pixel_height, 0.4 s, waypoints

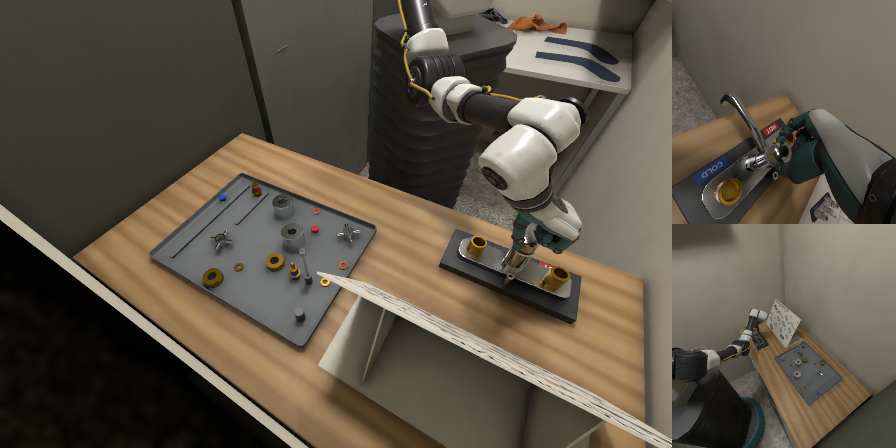R 341 471 344, 1 100 0, 99 -1 -10, 13, tips 7 27 125, 24 66 125, 6 45 69, -10 42 62, -22 41 56. Base. Camera 589, -3 76 65, 100 4 0

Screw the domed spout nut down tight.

R528240119500500500488t511499500i491503500m500500499r500500500l501500499 B500500500
